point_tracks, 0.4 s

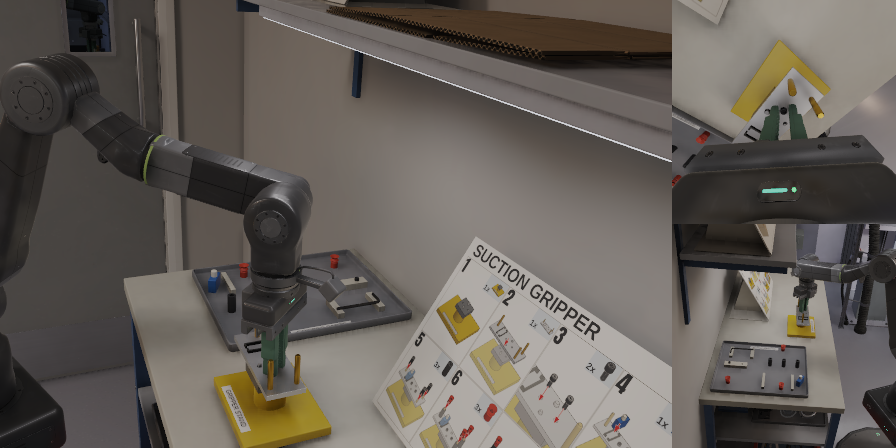R -88 198 943, -5 92 38, -37 33 -87, 13. Base. Camera 644, 6 -92 -38
0: (275.0, 287.2, 0.898)
1: (278.5, 355.7, 0.957)
2: (267.9, 367.8, 0.929)
base: (0.000, 0.000, 0.000)

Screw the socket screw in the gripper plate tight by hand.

0: (275.2, 287.3, 0.897)
1: (276.9, 358.2, 0.951)
2: (270.0, 365.4, 0.934)
